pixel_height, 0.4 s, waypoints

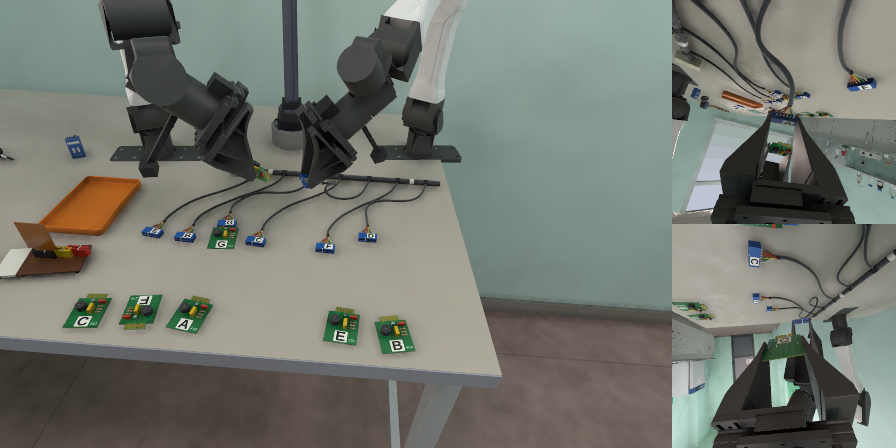R -124 328 540, 75 63 18, -26 3 97, 44. L -28 376 597, -73 64 -25, 39 9 -92, 31. Camera 463, 3 63 78, 100 -4 0

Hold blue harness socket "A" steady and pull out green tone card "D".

R242166137500500501490 L311178086501495499490
